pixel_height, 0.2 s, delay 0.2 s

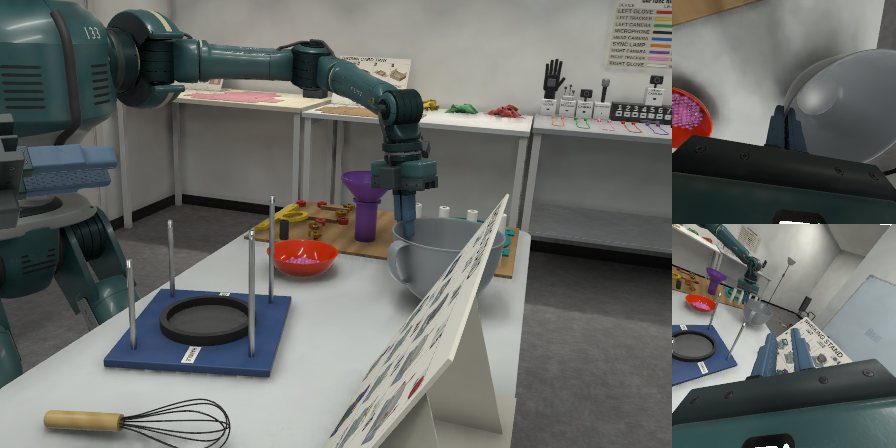R -216 132 579, 79 1 61, 44 -71 -55, 20. L 136 327 1051, 10 99 -11, 70 -15 -70, 3. Base. Camera 439, 1 29 96, 100 -4 0

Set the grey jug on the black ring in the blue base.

R097166307 L394185200499482499498
